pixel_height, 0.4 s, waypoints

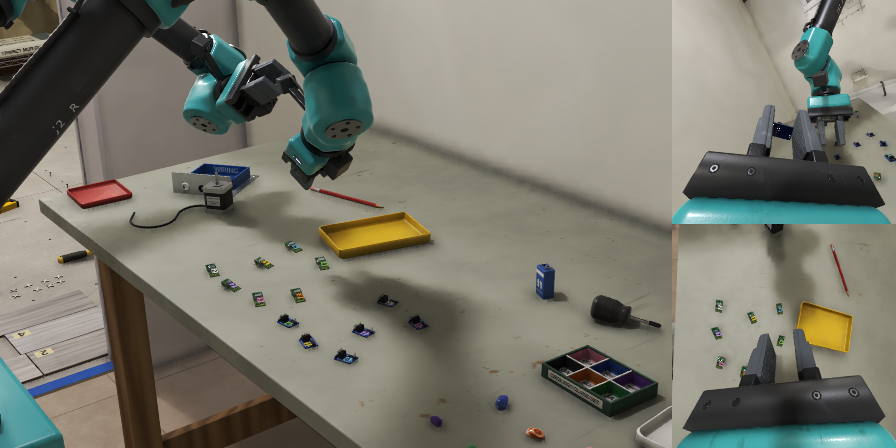R -59 489 1419, -25 71 66, 73 -32 61, 25. L -114 378 1537, 62 -39 -68, -41 58 -70, 25. Camera 660, -2 38 93, 100 4 0

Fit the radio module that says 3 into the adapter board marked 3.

R308201137471519499500 L272078282500500500475
